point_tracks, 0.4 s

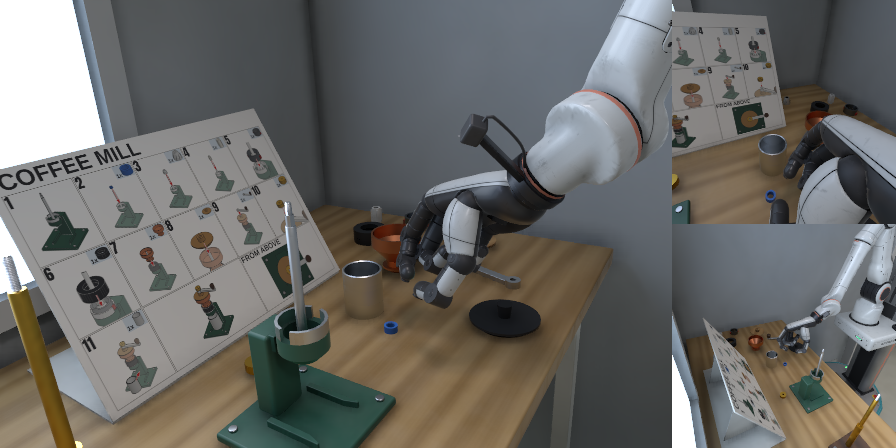R 95 84 683, -43 87 22, -20 -33 92, 17, tips 24 39 154, 25 93 156, 9 62 106, -14 57 94, -31 56 85. Base. Camera 1168, -8 -93 -35
0: (456.9, 205.7, 0.657)
1: (415.7, 296.4, 0.666)
2: (406.1, 283.5, 0.700)
3: (0.024, 0.039, 0.154)
4: (0.025, 0.093, 0.156)
5: (0.009, 0.062, 0.106)
6: (-0.014, 0.057, 0.094)
7: (-0.031, 0.056, 0.085)
base: (0.000, 0.000, 0.000)

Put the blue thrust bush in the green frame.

0: (459.6, 217.4, 0.643)
1: (410.5, 303.3, 0.668)
2: (409.1, 289.4, 0.702)
4: (0.024, 0.093, 0.156)
5: (0.008, 0.062, 0.106)
6: (-0.015, 0.057, 0.093)
7: (-0.030, 0.056, 0.085)
